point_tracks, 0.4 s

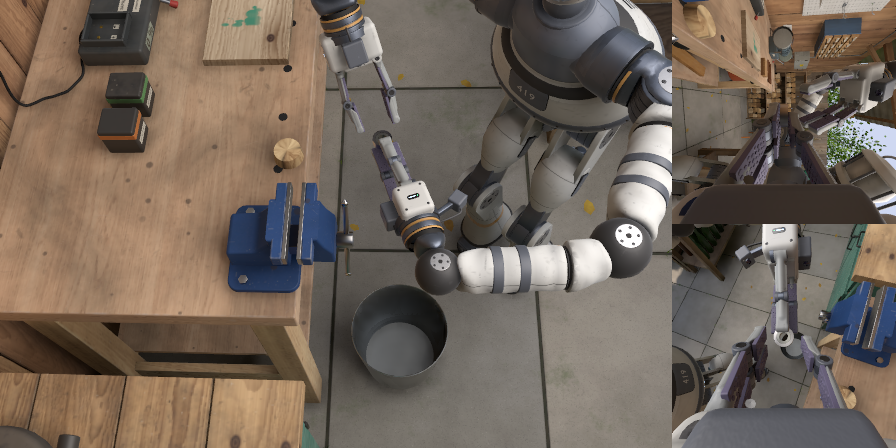R 61 -174 1162, 32 81 49, -94 35 4, 44. L 83 -119 1181, -29 -82 50, -7 -50 -86, 9. Camera 2064, -8 -44 -90
0: (349.5, 44.0, 1.104)
1: (392.0, 106.8, 1.161)
2: (354.4, 121.0, 1.164)
10: (411.7, 209.8, 1.121)
11: (386.3, 144.5, 1.168)
12: (386.6, 155.1, 1.194)

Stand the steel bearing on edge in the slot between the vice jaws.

0: (351.4, 37.9, 1.119)
1: (387.3, 105.4, 1.168)
2: (359.0, 115.3, 1.167)
10: (412.0, 210.1, 1.122)
11: (390.4, 146.4, 1.176)
12: (382.6, 154.1, 1.187)
